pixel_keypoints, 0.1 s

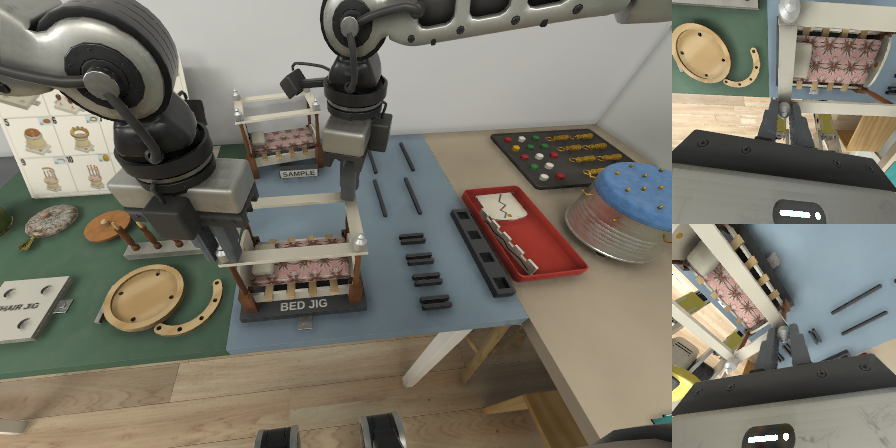R 21 -56 405, 0 66 75, 26 -72 64, 17. L -138 32 328, 0 66 75, 100 6 -5, 17. Base. Head -6 49. Camera 444, 0 -66 -75

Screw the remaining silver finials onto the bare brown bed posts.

R517327499508448517518439483 L344421503392544494381534510 B500500500
